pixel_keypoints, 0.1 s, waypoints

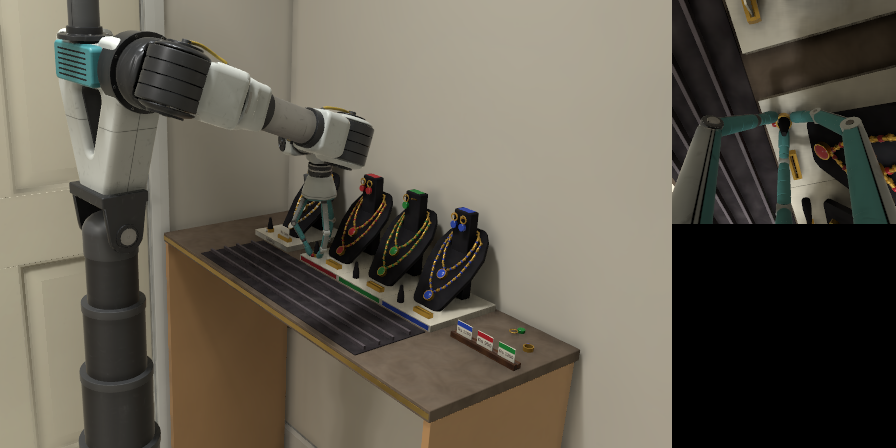R -48 71 1957, -4 94 33, 99 8 -10, 17, tips 0 -15 199, 13 8 199, -13 7 199. Base. Camera 722, 4 -95 -32

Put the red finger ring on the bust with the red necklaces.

R482473500474539500486541500t500499500i501500500m499500500 B500500500
